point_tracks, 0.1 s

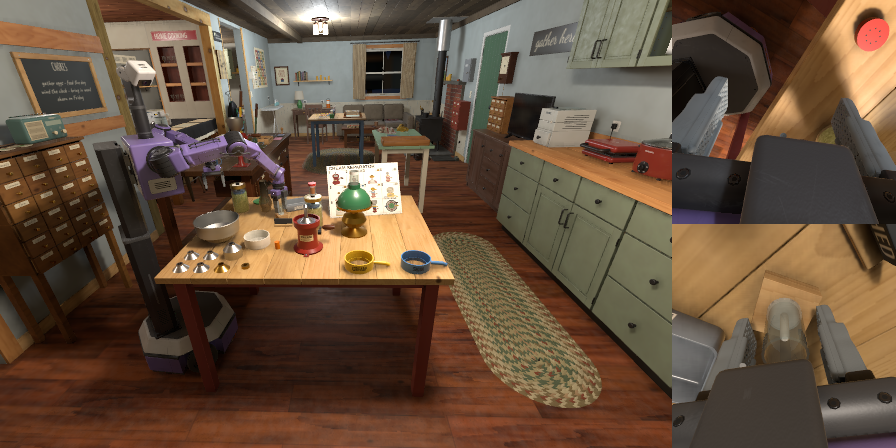R -315 -88 1771, 2 91 42, -49 38 -78, 56. L -753 -240 1934, 3 90 43, 96 -15 25, 94. Base. Camera 730, -2 -90 -43
0: (277.8, 187.6, 1.720)
1: (284.0, 205.5, 1.800)
2: (275.6, 209.9, 1.741)
10: (210.3, 165.6, 1.882)
11: (223.8, 183.3, 1.949)
12: (204.6, 185.6, 1.920)
base: (0.000, 0.000, 0.000)

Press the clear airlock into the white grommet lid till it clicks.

0: (277.7, 188.0, 1.721)
1: (284.0, 205.7, 1.802)
2: (275.6, 210.3, 1.742)
10: (210.2, 165.6, 1.882)
11: (223.8, 183.3, 1.948)
12: (204.5, 185.6, 1.920)
